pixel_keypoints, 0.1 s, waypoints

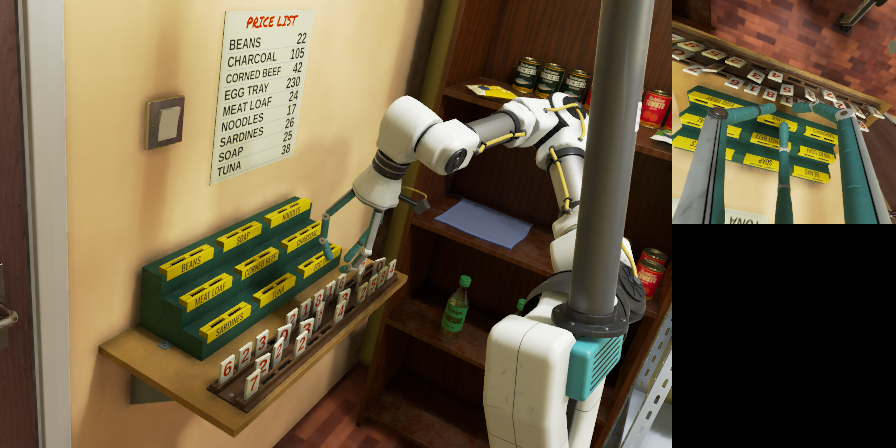R 9 66 1143, -38 77 51, -64 18 -75, 28, tips 0 -21 199, 18 10 200, -18 10 200. Base. Camera 711, 17 -89 -43

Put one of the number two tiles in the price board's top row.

R514511481495581480485595480t500500500i500500500m500500500 B500501500
